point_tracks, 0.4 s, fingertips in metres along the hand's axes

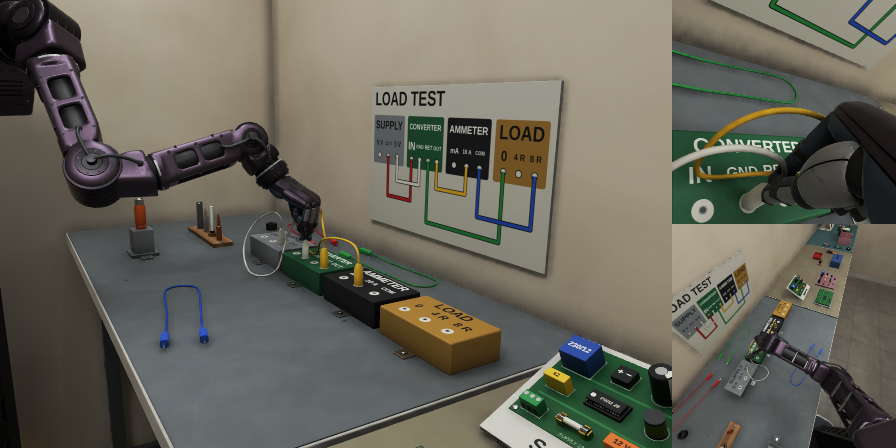R -59 20 1059, 2 96 29, 99 3 -16, 0, tips 13 36 106, 13 47 106, 6 37 54, -8 34 48, -18 33 44. Base. Camera 337, 0 -98 -21
0: (301.4, 171.4, 1.024)
1: (298.6, 233.4, 1.060)
2: (308.9, 233.8, 1.057)
3 thumb: (0.013, 0.036, 0.106)
4 index: (0.013, 0.047, 0.106)
5 middle: (0.006, 0.037, 0.054)
6 ring: (-0.008, 0.034, 0.048)
7 little: (-0.018, 0.033, 0.044)
base: (0.000, 0.000, 0.000)

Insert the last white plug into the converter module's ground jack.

0: (302.9, 170.5, 1.023)
1: (295.1, 232.4, 1.060)
2: (313.2, 233.2, 1.054)
3 thumb: (0.013, 0.019, 0.104)
4 index: (0.013, 0.059, 0.105)
5 middle: (0.006, 0.037, 0.062)
6 ring: (-0.008, 0.034, 0.055)
7 little: (-0.018, 0.033, 0.049)
